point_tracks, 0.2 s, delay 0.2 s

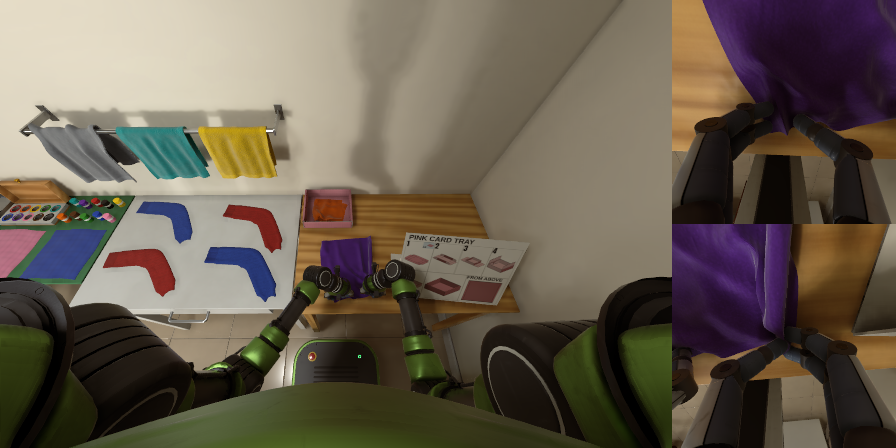R 149 283 917, 5 54 84, 100 -6 -3, 0, tips 0 -5 141, 12 7 145, -12 6 144. L 10 295 921, 0 53 85, 100 3 -2, 22, tips 0 19 143, 12 -20 145, -12 -20 145. Base. Head 0 57. Camera 950, 0 -54 -84
0: (374.0, 282.9, 0.817)
1: (368.8, 292.3, 0.918)
2: (373.7, 292.0, 0.917)
3: (0.000, -0.005, 0.141)
4: (0.012, 0.007, 0.145)
5: (-0.012, 0.006, 0.144)
10: (337.8, 286.2, 0.819)
11: (342.4, 294.9, 0.920)
12: (332.3, 294.5, 0.921)
13: (0.000, 0.019, 0.143)
14: (0.012, -0.020, 0.145)
15: (-0.012, -0.020, 0.145)
base: (0.000, 0.000, 0.000)
head: (-0.001, 1.002)

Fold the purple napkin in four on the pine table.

0: (374.0, 282.9, 0.816)
1: (368.8, 292.3, 0.917)
2: (373.7, 292.0, 0.917)
3: (0.000, 0.006, 0.135)
4: (0.012, -0.003, 0.140)
5: (-0.012, -0.004, 0.139)
10: (337.8, 286.3, 0.819)
11: (343.0, 295.1, 0.921)
12: (331.7, 294.6, 0.921)
13: (0.000, 0.022, 0.146)
14: (0.012, -0.020, 0.147)
15: (-0.012, -0.021, 0.147)
